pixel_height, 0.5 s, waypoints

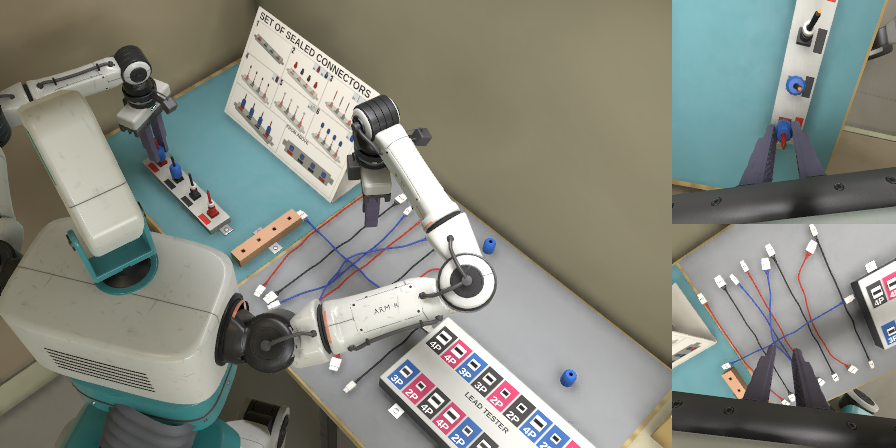R 65 1083 807, 0 100 0, 9 0 -100, 24. L -408 1221 1088, -1 100 0, -45 0 -89, 24. Base. Camera 1278, 0 81 59, 100 0 0

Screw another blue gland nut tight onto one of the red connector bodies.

R370213194500500500500 L158151055500620500492 B500500500
